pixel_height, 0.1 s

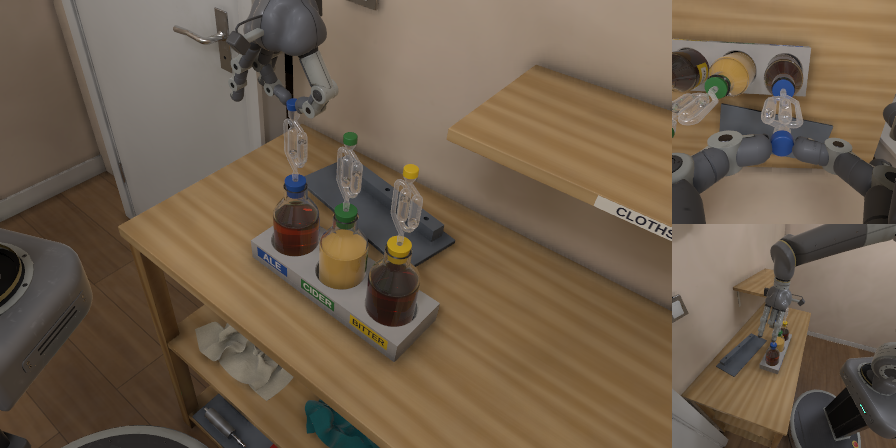R -51 425 740, 5 100 5, -74 0 67, 17, tips 0 -23 157, 30 98 175, 0 17 160, -30 99 175. Base. Camera 754, 2 67 74, 100 -3 0

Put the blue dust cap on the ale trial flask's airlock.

R292106327500500500485t500502499i500500500m500496498r500500500 B500500500
